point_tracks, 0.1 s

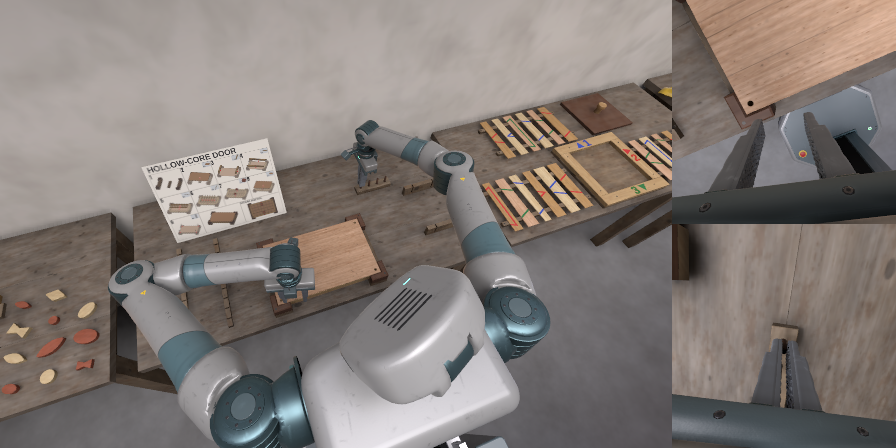R 103 -170 1312, -2 53 85, -33 -81 49, 6. L -124 223 981, -2 52 85, 100 -5 5, 49. Base. Camera 1904, 2 -52 -85
0: (363.2, 160.8, 1.210)
1: (361.6, 183.6, 1.306)
2: (359.2, 178.8, 1.319)
10: (290.1, 282.0, 0.878)
11: (305.5, 295.7, 0.983)
12: (282.5, 297.1, 0.979)
base: (0.000, 0.000, 0.000)

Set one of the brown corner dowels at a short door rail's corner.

0: (364.1, 153.7, 1.174)
1: (362.1, 177.1, 1.272)
2: (360.2, 173.4, 1.281)
10: (290.2, 282.0, 0.878)
11: (305.5, 295.8, 0.983)
12: (282.5, 297.2, 0.979)
